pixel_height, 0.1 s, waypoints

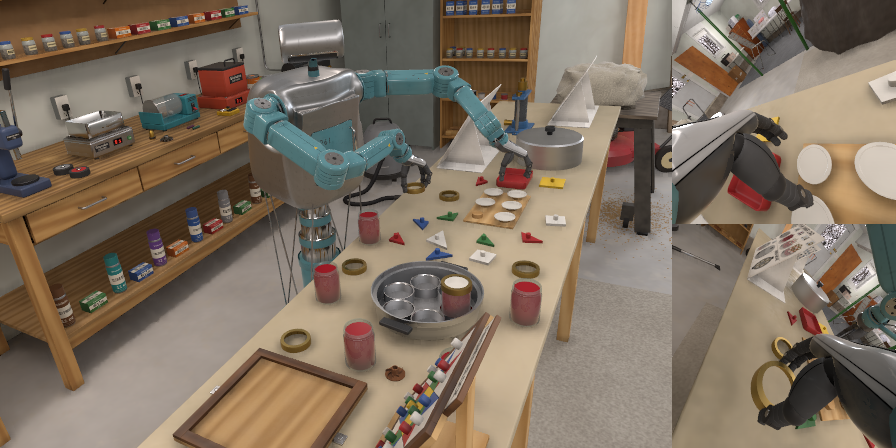R 218 729 1747, 0 100 0, 86 0 51, 65, tips 15 5 124, 24 86 125, 6 86 125. L 572 730 1775, -1 100 -1, -98 -1 -22, 81, tips 15 1 124, 24 -95 125, 6 -95 126. Base. Camera 818, -4 44 90, 100 8 0

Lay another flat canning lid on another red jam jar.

R414185089500499500485t502537494i499480498m500481496 L515182061500495499500t500500500i500500500m500500500 B500500500
